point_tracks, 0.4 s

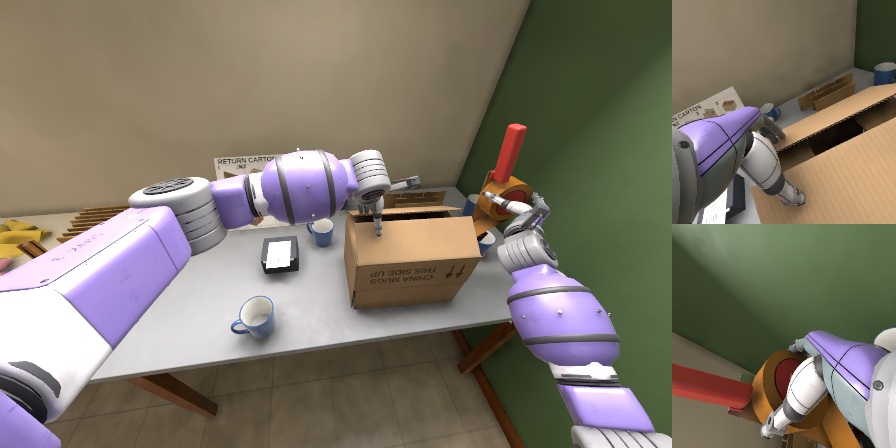R 443 -75 578, -11 -64 76, 99 0 14, 96, tips 14 -10 123, 21 108 122, 4 108 125, -13 106 122. L 102 -14 597, 21 72 66, 9 66 -75, 82, tips 15 2 125, 21 -94 125, 4 -95 125, -13 -95 121. Base. Head 7 41. Camera 1437, 0 -75 -66
0: (545.0, 223.7, 0.487)
1: (486.8, 193.3, 0.569)
2: (526.3, 194.2, 0.586)
3: (0.014, -0.010, 0.123)
4: (0.021, 0.108, 0.122)
5: (0.004, 0.108, 0.125)
6: (-0.013, 0.106, 0.122)
10: (368.1, 179.4, 0.518)
11: (377.4, 230.7, 0.559)
12: (369.3, 206.2, 0.635)
13: (0.015, 0.002, 0.125)
14: (0.021, -0.094, 0.125)
15: (0.004, -0.095, 0.125)
16: (-0.013, -0.095, 0.121)
base: (0.000, 0.000, 0.000)
head: (0.131, 0.720)

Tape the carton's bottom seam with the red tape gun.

0: (530.3, 238.3, 0.515)
1: (478.6, 206.9, 0.598)
2: (513.6, 208.3, 0.615)
3: (0.012, 0.009, 0.125)
4: (0.020, 0.088, 0.127)
5: (0.005, 0.090, 0.127)
6: (-0.011, 0.095, 0.125)
10: (366.1, 195.8, 0.548)
11: (374.6, 241.5, 0.594)
12: (368.1, 220.1, 0.660)
13: (0.016, -0.008, 0.125)
14: (0.021, -0.089, 0.126)
15: (0.004, -0.092, 0.125)
